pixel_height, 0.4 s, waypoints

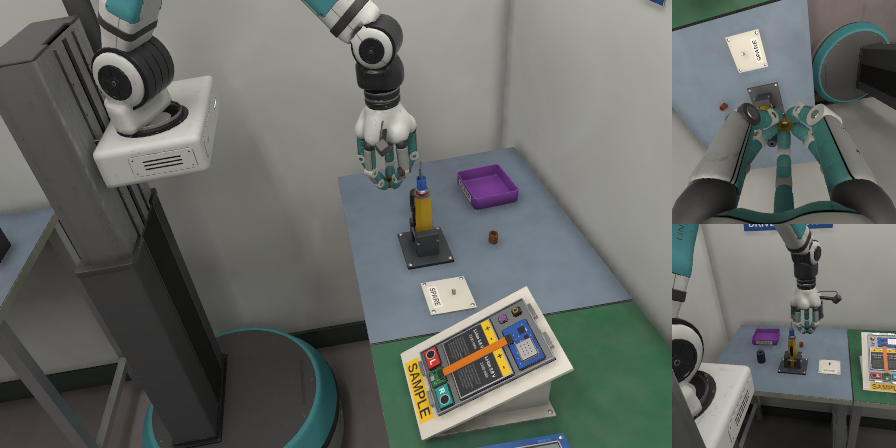R 27 532 837, 0 100 0, -50 0 87, 16, tips 0 -16 147, 17 -5 147, 10 14 146, -9 12 147, -14 -5 147. Camera 776, -8 60 80, 99 14 0

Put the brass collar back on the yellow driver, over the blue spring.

R414144272500489500485t500511494i483505491m492487492r511489491l514506491
